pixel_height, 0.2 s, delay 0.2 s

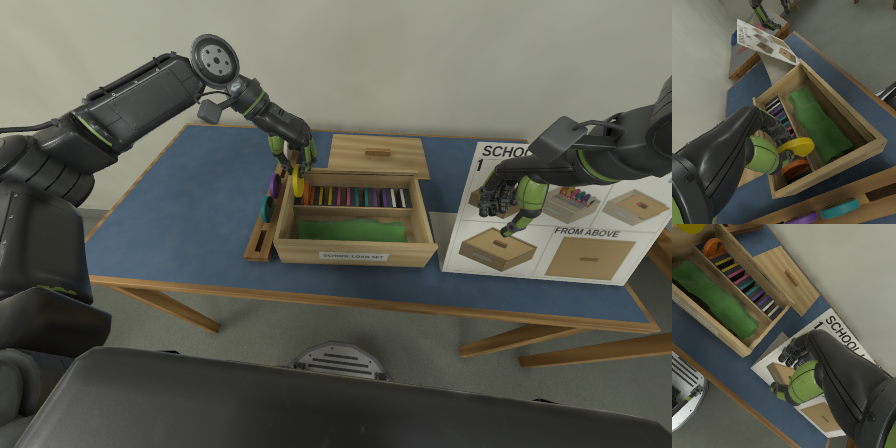R 265 292 222, 3 98 -22, -10 22 97, 34, tips 15 23 124, 21 71 125, 4 71 125, -13 72 122, -28 74 109. L -88 333 391, 0 100 -2, -100 0 5, 7, tips 15 -36 124, 23 -58 125, 6 -58 125, -10 -42 56, -22 -42 51. Base. Camera 519, 0 81 59, 100 0 0

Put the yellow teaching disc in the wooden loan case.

R497219226500500500501t500500500i500500500m500500500r500500500l500500500 L324167154501498499493t502481493i499510497m500508496r500500500l500500500 B500500500
